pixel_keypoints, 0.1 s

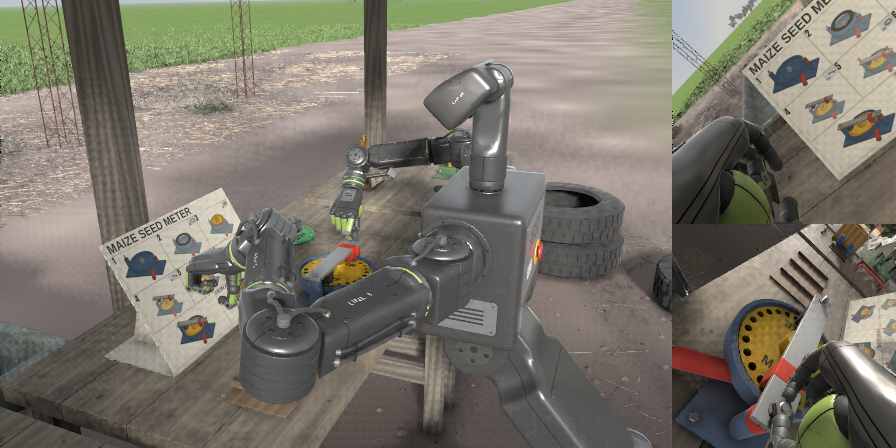R 44 42 1642, 2 94 33, -34 32 -88, 5, tips 18 32 107, 18 59 107, 7 45 63, -10 43 56, -22 42 51. L -227 140 1110, -22 88 43, 84 40 -38, 15, tips 17 -26 106, 17 -69 108, 6 -43 74, -10 -40 66, -22 -39 60. Base. Camera 714, -2 -94 -35

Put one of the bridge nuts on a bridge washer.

R515458501517521498513523504t499509496i502489494m500500500r500499501l501500500 L385528500384620499367605501t500500500m500500500r500499499l500500500 B500500500
